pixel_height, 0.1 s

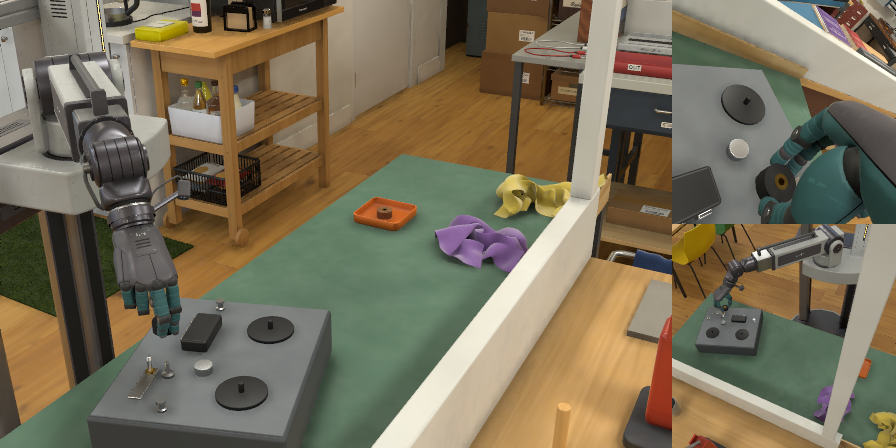R -248 619 1000, 0 100 0, 43 0 -90, 27, tips 15 26 122, 24 68 123, 7 68 123, -8 28 64, -17 31 57. Base. Camera 777, 0 43 90, 100 1 0

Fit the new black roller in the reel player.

R147332152499502500485t502514496i499492498m500493498r500500498l501500501 B500500500
